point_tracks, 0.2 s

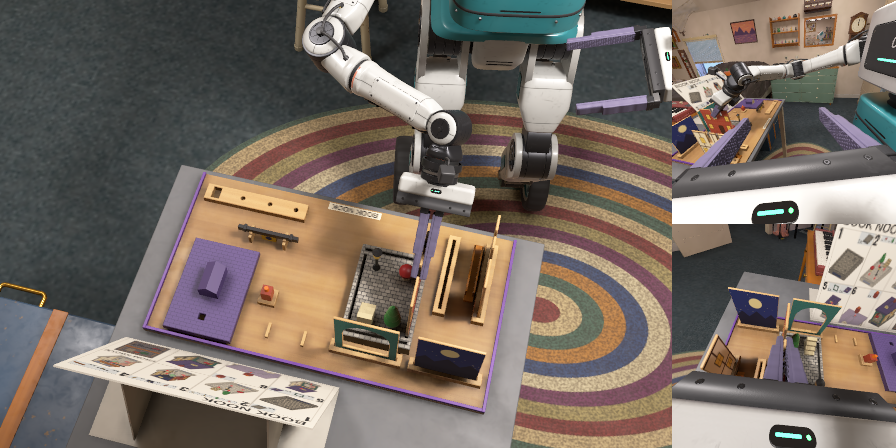R 149 83 1531, -17 95 25, -97 -21 13, 5. L 438 -268 1561, -97 10 20, -1 -91 41, 128. Base. Camera 1550, -2 -48 -88
0: (432.3, 205.1, 1.500)
1: (425.7, 271.4, 1.529)
2: (412.0, 268.4, 1.532)
10: (646.5, 65.6, 1.537)
11: (572.1, 41.0, 1.591)
12: (582.2, 109.9, 1.531)
base: (0.000, 0.000, 0.000)

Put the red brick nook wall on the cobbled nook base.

0: (431.8, 206.7, 1.506)
1: (424.1, 272.5, 1.534)
2: (413.0, 270.1, 1.537)
